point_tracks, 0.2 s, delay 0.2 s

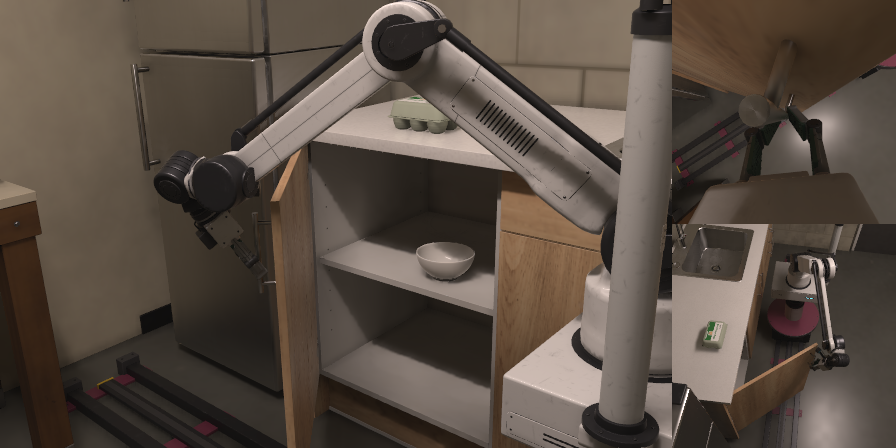R -155 92 1403, 52 72 46, 40 27 -88, 13. Camera 724, -4 -95 -32
0: (221.4, 226.3, 1.348)
1: (254.9, 266.6, 1.418)
2: (259.9, 272.1, 1.389)

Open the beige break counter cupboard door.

0: (179.3, 224.5, 1.367)
1: (215.6, 266.1, 1.428)
2: (217.5, 269.6, 1.410)
